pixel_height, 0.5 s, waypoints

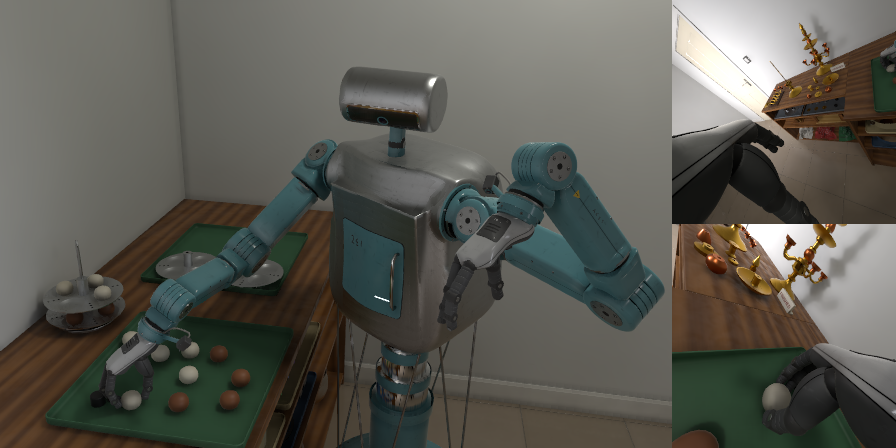R -403 812 1017, 0 100 0, -91 0 -42, 37, tips 15 20 125, 21 72 126, 4 71 126. L 209 439 770, 0 100 0, 77 0 64, 96, tips 15 12 123, 21 -106 124, 4 -106 125. Base. Camera 841, 1 38 92, 100 -2 0

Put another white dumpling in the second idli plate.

R127384053500501500482t500507499i499496499m500499499 L472304402 B500500500
